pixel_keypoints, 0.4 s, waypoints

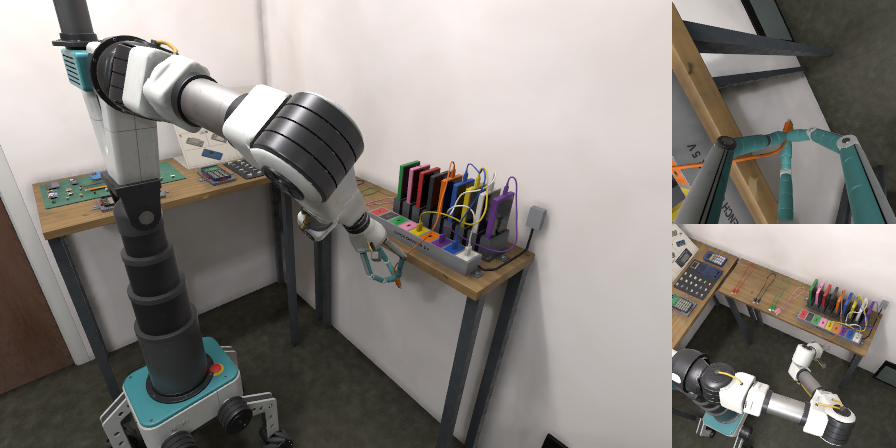R 152 128 961, 50 63 60, -84 16 53, 0, tips 0 -3 201, 7 6 199, -3 5 200. Base. Camera 1358, 0 -88 -47

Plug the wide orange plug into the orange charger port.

R550463436568522438555516453t500518492i483489492m520485490 B500500500
